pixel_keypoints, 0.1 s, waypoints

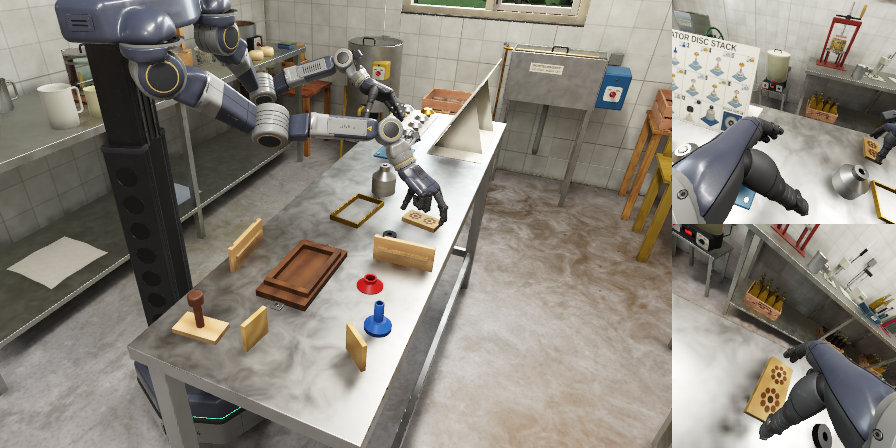R 234 -30 1264, 0 86 52, 79 32 -53, 96, tips 15 -12 123, 23 106 124, 6 106 125, -10 40 66, -21 39 59. L 156 -348 1517, 7 98 -21, -99 5 -10, 96, tips 15 12 123, 21 -106 124, 4 -106 125, -13 -107 122, -28 -104 102. Base. Camera 669, 1 -85 -53

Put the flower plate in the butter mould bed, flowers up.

R589429507t500500500i499500500m499500500r500500500l500500500 L544288499529339500564337500 B500500500
